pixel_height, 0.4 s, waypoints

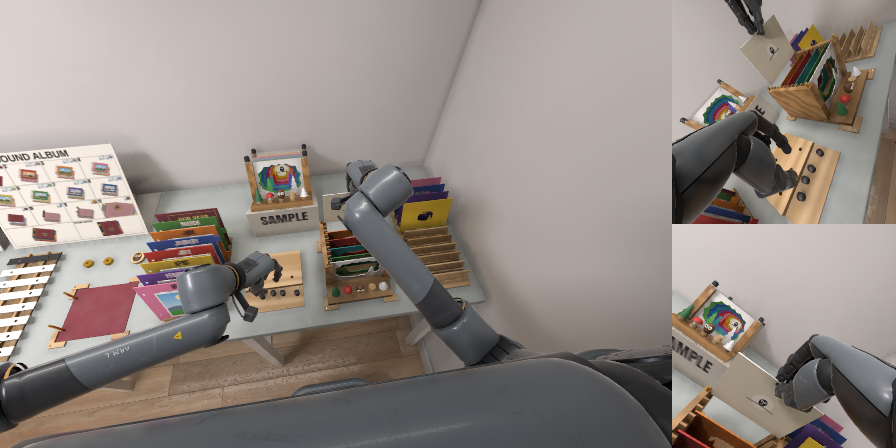R 46 512 457, -5 97 22, -16 -22 96, 0, tips 17 41 122, 24 53 125, 6 53 124, -14 43 56. L -169 638 264, 1 100 0, -45 0 -89, 12, tips 17 -26 123, 25 -67 124, 6 -43 74, -13 -40 66. Base. Head -8 55. Camera 776, 0 82 57, 100 0 0

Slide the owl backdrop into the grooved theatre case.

R352203219t506532482i498478489m500483491r500500500 L268282138t500500500i500500500m500500500r500500499 B500500500
